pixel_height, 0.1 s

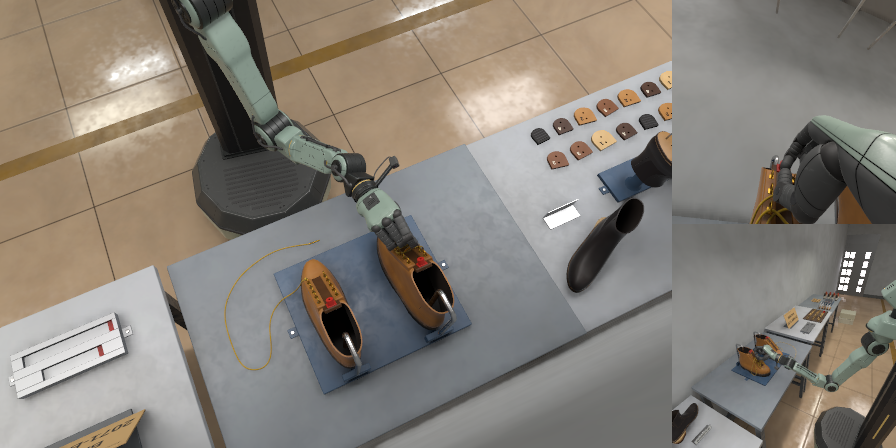R 161 1055 389, 61 41 -68, -6 -83 -56, 0, tips 22 48 128, 25 64 130, 8 54 75, -14 51 68. Camera 1236, -2 92 39, 100 2 0

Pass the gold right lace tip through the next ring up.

R413247177507493488501t501505498i501495497m500500501r500500500
